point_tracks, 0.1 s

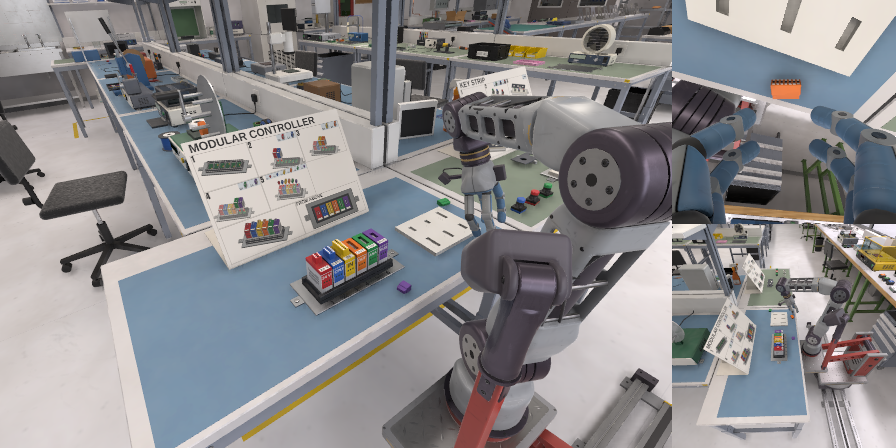R 351 0 782, 32 89 31, 57 -45 68, 51, tips 18 -33 147, 18 33 147, -18 33 147, -18 -33 147. Base. Camera 520, -4 -83 -55
0: (477.9, 173.9, 0.744)
1: (483.7, 230.1, 0.758)
2: (491.9, 216.2, 0.806)
3: (0.018, -0.033, 0.147)
4: (0.018, 0.033, 0.147)
5: (-0.018, 0.033, 0.147)
6: (-0.018, -0.033, 0.147)
base: (0.000, 0.000, 0.000)

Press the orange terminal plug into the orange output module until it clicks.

0: (477.9, 176.7, 0.747)
1: (484.1, 232.4, 0.762)
2: (492.4, 218.0, 0.810)
3: (0.018, -0.034, 0.147)
4: (0.018, 0.034, 0.147)
6: (-0.018, -0.034, 0.147)
